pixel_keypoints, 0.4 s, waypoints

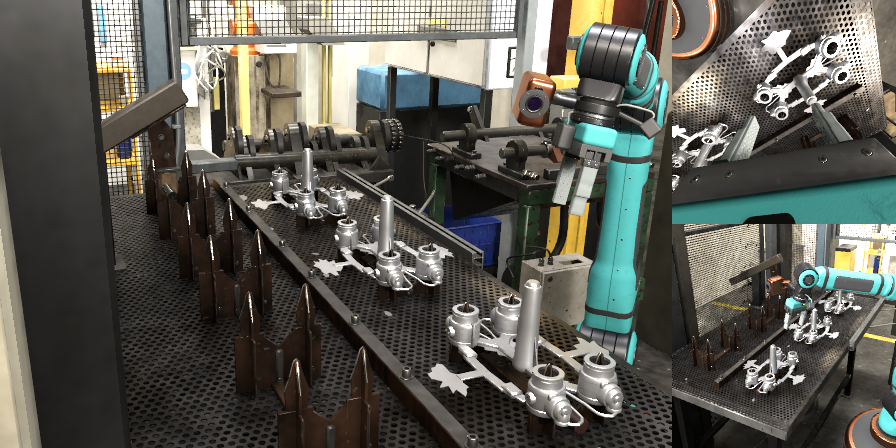R 356 -34 1125, -20 95 23, -1 23 -97, 75. Camera 1480, 1 -95 -31

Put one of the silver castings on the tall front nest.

R747406524697506496741525506
